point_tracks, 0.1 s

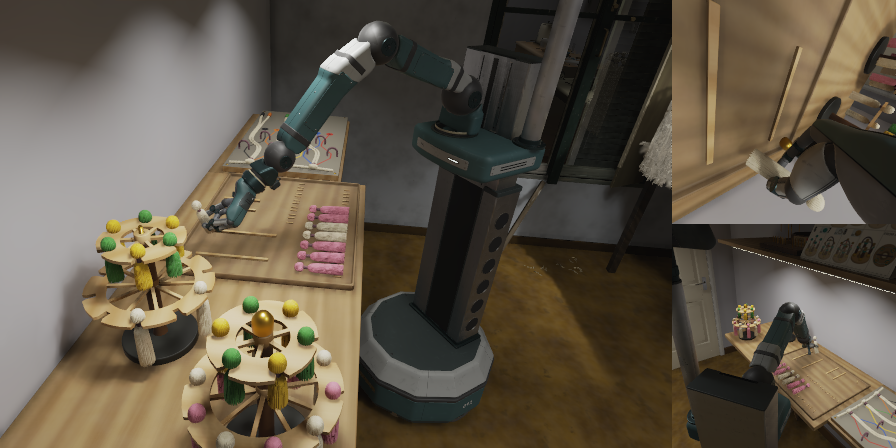R -316 -12 1100, -92 22 34, 2 86 -51, 8, tips 16 31 124, 15 63 125, 7 45 63. Base. Camera 658, 6 -86 -51
0: (248.2, 206.9, 1.060)
1: (207.6, 213.5, 1.107)
2: (206.2, 223.0, 1.093)
3: (0.016, 0.031, 0.124)
4: (0.015, 0.063, 0.125)
5: (0.007, 0.045, 0.063)
base: (0.000, 0.000, 0.000)

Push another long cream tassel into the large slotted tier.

0: (252.5, 219.6, 1.022)
1: (207.2, 227.0, 1.057)
2: (206.1, 234.1, 1.045)
3: (0.018, 0.053, 0.116)
4: (0.019, 0.041, 0.116)
